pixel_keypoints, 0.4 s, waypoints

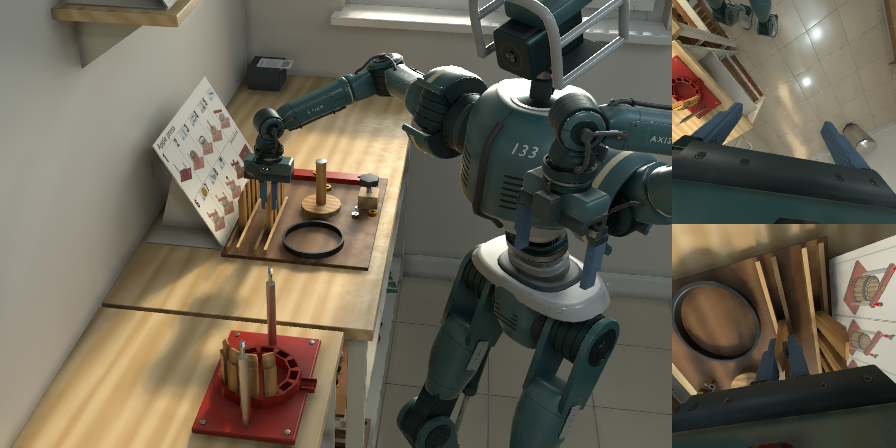R -161 -49 2126, -3 85 52, -99 -11 12, 13. L 303 49 1228, -1 85 52, 59 43 -69, 110. Base. Camera 1158, 1 -85 -52

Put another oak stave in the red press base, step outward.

R433389493436457493429455493 L728438500 B500500500
